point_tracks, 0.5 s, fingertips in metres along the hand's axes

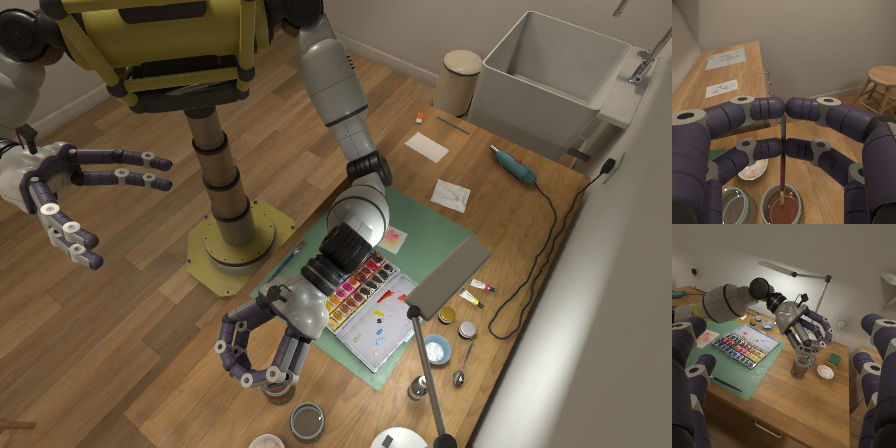R -406 -31 782, 93 36 3, -23 66 -72, 202, tips 29 -117 235, 29 116 235, -29 116 235, -29 -116 235. L -199 303 800, -65 75 -12, -69 -52 51, 0, tips 29 13 210, 29 -11 210, -29 -13 211, -29 12 211. Camera 1085, 3 -56 -82
0: (69.4, 184.9, 0.779)
1: (158.8, 174.9, 0.862)
2: (89.4, 246.8, 0.703)
3 thumb: (0.029, -0.117, 0.235)
4 index: (0.029, 0.116, 0.235)
5 middle: (-0.029, 0.116, 0.235)
6 ring: (-0.029, -0.116, 0.235)
10: (275.4, 327.7, 0.814)
11: (232.5, 371.0, 0.805)
12: (238.2, 378.1, 0.794)
13 thumb: (0.029, 0.013, 0.210)
14 index: (0.029, -0.011, 0.210)
15 middle: (-0.029, -0.013, 0.211)
16 ring: (-0.029, 0.012, 0.211)

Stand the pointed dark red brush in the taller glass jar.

0: (69.5, 184.9, 0.779)
1: (158.9, 174.9, 0.862)
2: (89.5, 246.8, 0.703)
10: (283.4, 334.9, 0.863)
11: (243.1, 375.9, 0.854)
12: (248.6, 382.6, 0.844)
13 thumb: (0.029, 0.012, 0.209)
14 index: (0.029, -0.010, 0.209)
15 middle: (-0.029, -0.010, 0.209)
16 ring: (-0.029, 0.010, 0.209)
